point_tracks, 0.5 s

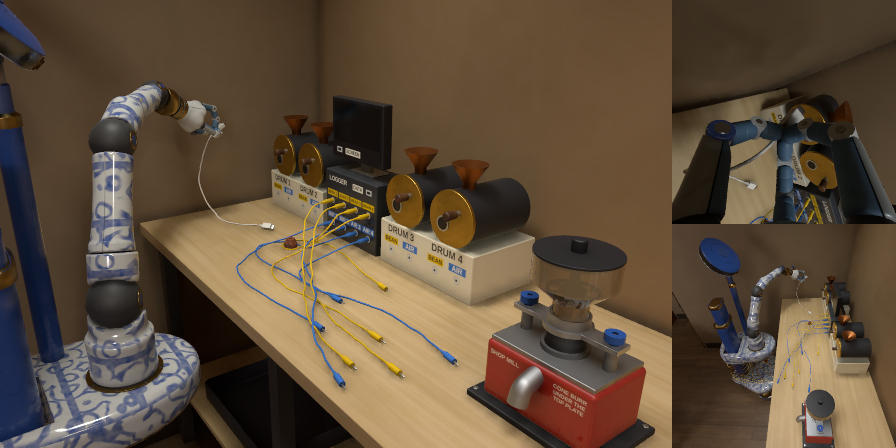R -355 -281 1753, 49 22 84, 86 -32 -41, 1, tips 0 -10 132, 5 3 130, -8 6 133. Base. Camera 599, -1 -94 -34
0: (187.4, 113.0, 1.652)
1: (212.9, 129.8, 1.757)
2: (218.3, 127.1, 1.749)
3: (0.000, -0.010, 0.132)
4: (0.005, 0.003, 0.130)
5: (-0.008, 0.006, 0.133)
base: (0.000, 0.000, 0.000)

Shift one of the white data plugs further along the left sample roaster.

0: (200.6, 153.3, 1.718)
1: (225.7, 175.7, 1.808)
2: (230.6, 174.0, 1.798)
3: (0.000, -0.004, 0.128)
4: (-0.001, 0.000, 0.127)
5: (-0.001, 0.001, 0.127)
